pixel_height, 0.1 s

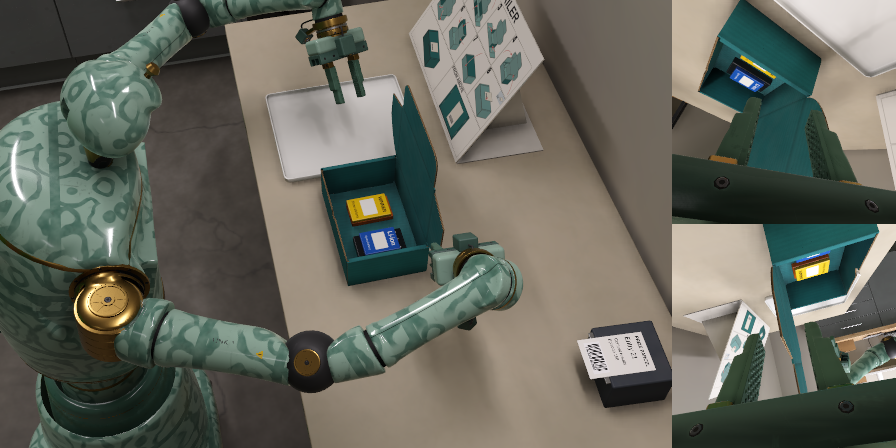R 167 1270 946, -19 61 77, -98 -5 -20, 36. L 3 1308 1357, 26 76 -60, 82 16 55, 40. Base. Camera 1483, -1 79 62, 100 2 0

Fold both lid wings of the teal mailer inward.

R448245203501499499500 L368086186490523488496 B500500500
